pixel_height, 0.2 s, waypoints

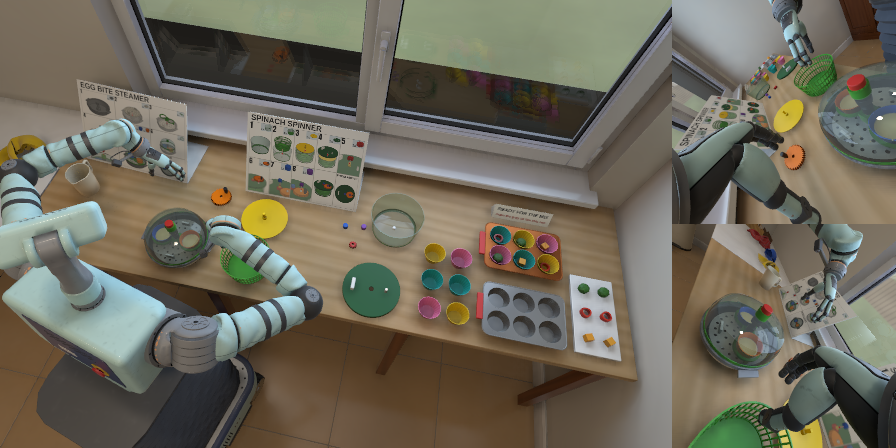R -328 1196 653, 0 100 0, -55 0 83, 46, tips 13 10 104, 17 69 105, 4 69 105. L -525 1178 877, 0 100 -1, -99 0 13, 81, tips 12 11 103, 18 -90 104, 3 -90 105. Base. Camera 1354, 3 86 51, 100 -3 0

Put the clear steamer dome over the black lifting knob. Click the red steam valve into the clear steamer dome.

R217238158500501500501t500501500i500500500m500501500 L166174175501499500499t500500500i500501500m500501499 B500500500
